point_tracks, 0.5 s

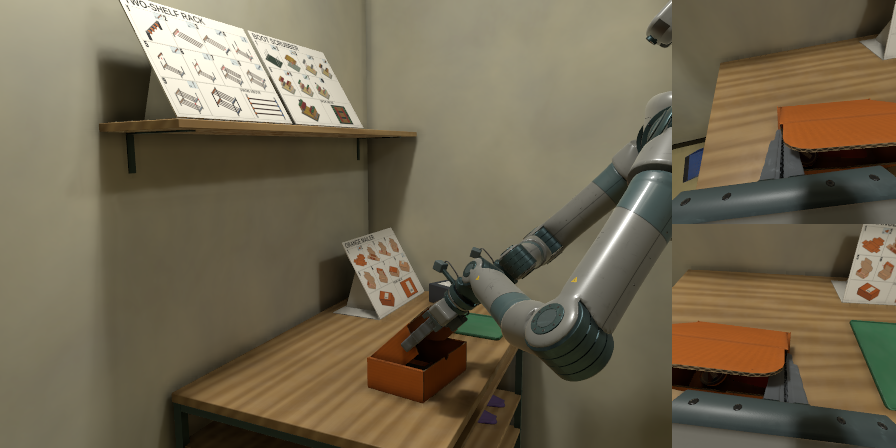R 301 261 1468, -56 65 52, 61 -10 78, 2. L 173 286 1296, -55 66 51, 57 -16 81, 2. Base. Camera 1412, -2 -99 -13
0: (477.7, 293.8, 1.406)
1: (445.0, 320.8, 1.459)
2: (448.7, 318.9, 1.476)
10: (440.4, 314.2, 1.234)
11: (409.8, 341.7, 1.305)
12: (405.5, 344.8, 1.287)
base: (0.000, 0.000, 0.000)

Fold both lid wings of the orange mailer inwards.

0: (476.0, 290.8, 1.408)
1: (444.7, 319.4, 1.460)
2: (448.1, 317.6, 1.476)
10: (439.2, 311.1, 1.236)
11: (409.4, 339.9, 1.304)
12: (405.5, 342.7, 1.288)
